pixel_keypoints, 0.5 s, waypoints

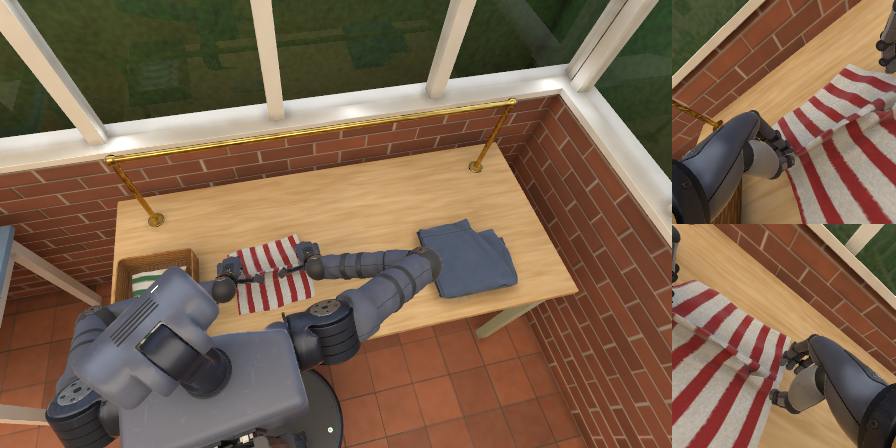R -119 132 1316, -11 47 88, -28 -86 42, 40, tips 15 20 124, 21 74 125, 4 75 125, -13 73 121, -28 76 109. L -323 173 1289, 2 42 91, 21 88 -42, 0, tips 15 -36 125, 20 -49 125, 4 -50 125, -13 -47 122, -28 -49 110. Base. Camera 1273, 3 -50 -87

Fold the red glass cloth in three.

R466532503467567500462540504t500500500i500500500m500500500r500501500l500501500 L396557500t503474489i499514494m501506497r500500500l500500500 B500500500
